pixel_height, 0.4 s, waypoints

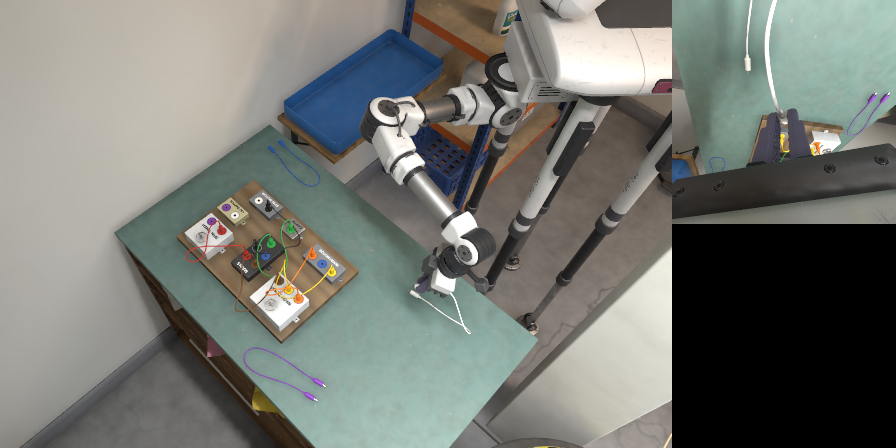R 231 1201 600, -34 94 7, -25 -1 -97, 11. Base. Camera 1385, 2 84 54, 100 -2 0

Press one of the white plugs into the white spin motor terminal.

R431239324485509450490 B500500500
